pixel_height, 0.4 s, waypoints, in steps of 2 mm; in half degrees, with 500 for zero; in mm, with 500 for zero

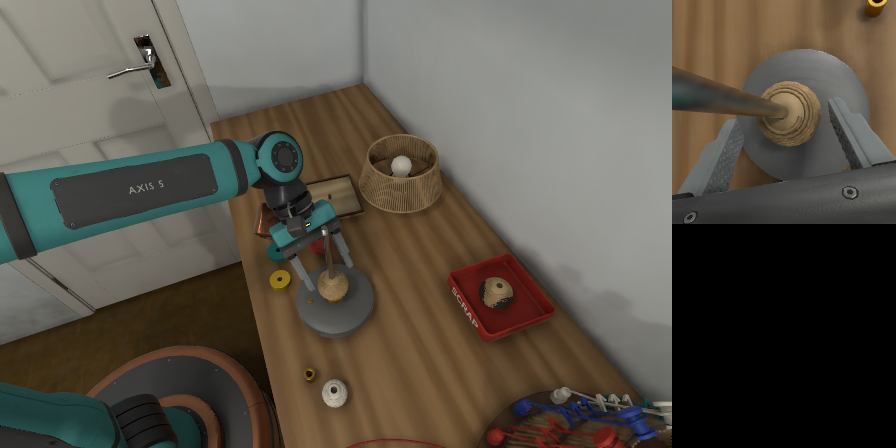R -54 544 351, 35 84 -41, -86 12 -49, 71. Camera 1441, -6 76 65, 100 7 0

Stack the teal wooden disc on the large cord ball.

R297241456500500507500
